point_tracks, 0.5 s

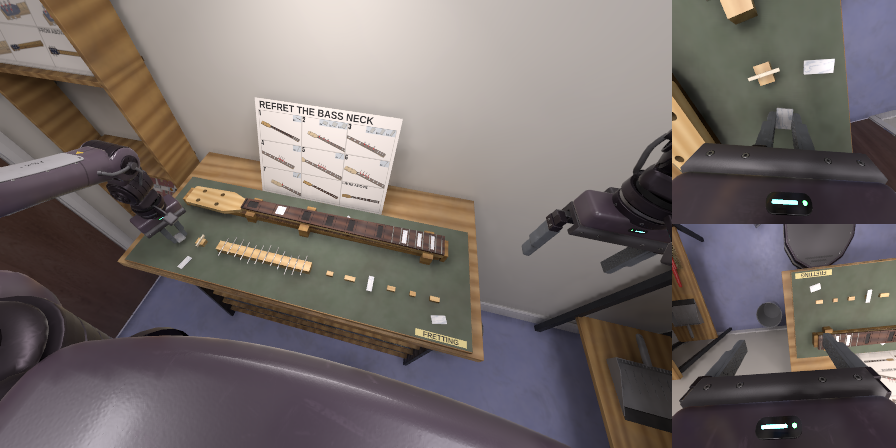R 380 52 418, 0 58 81, -96 -22 16, 110. L -464 33 753, 0 57 82, -61 65 -46, 22. Base. Head 16 54. Camera 676, 0 -58 -82
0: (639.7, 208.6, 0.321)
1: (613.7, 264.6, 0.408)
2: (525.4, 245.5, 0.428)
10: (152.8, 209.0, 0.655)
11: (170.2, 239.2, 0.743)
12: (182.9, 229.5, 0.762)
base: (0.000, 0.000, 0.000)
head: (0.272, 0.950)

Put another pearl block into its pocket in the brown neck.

0: (640.2, 208.8, 0.320)
1: (614.0, 264.7, 0.408)
2: (525.7, 245.6, 0.428)
10: (180.1, 193.7, 0.628)
11: (197.6, 224.1, 0.722)
12: (204.5, 220.6, 0.729)
